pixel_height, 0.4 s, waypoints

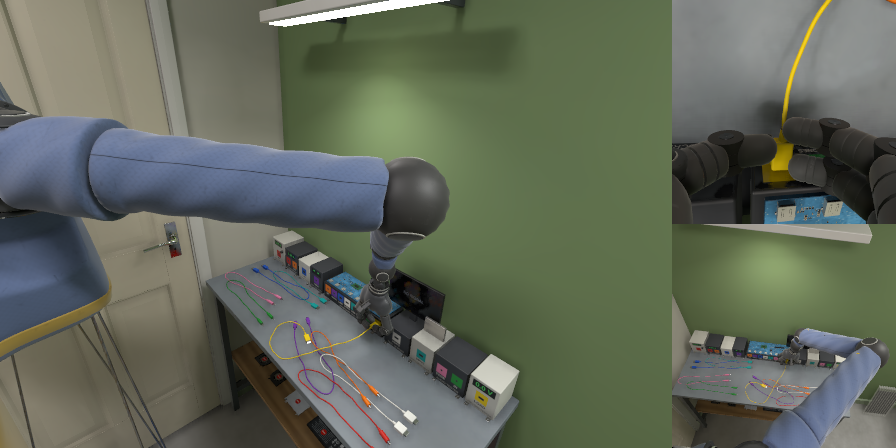R 128 766 872, -4 98 20, -65 -18 74, 6, tips 0 -17 160, 15 8 163, -15 15 161. Base. Camera 814, 1 41 91, 100 -1 0

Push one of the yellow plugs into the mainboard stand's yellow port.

R371325049500500500515t500495499i500513497m500506498 B500500500
